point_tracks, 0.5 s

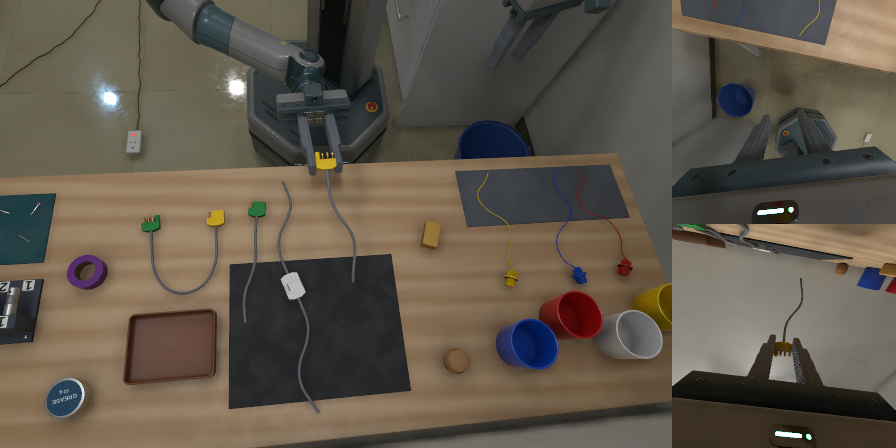R -18 -97 647, 17 80 -58, 98 -12 13, 31. L 325 -317 759, -9 35 93, -91 34 -22, 50. Camera 1513, 8 -36 -93
0: (313.9, 116.0, 0.716)
1: (308.6, 164.7, 0.643)
2: (339.5, 161.7, 0.650)
10: (541.0, 2.6, 0.647)
11: (489.7, 61.6, 0.751)
12: (519.7, 52.3, 0.766)

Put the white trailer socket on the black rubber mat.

0: (314.0, 137.0, 0.764)
1: (311.8, 192.1, 0.712)
2: (334.2, 189.7, 0.717)
10: (540.9, 2.7, 0.647)
11: (489.7, 61.6, 0.751)
12: (519.7, 52.3, 0.766)
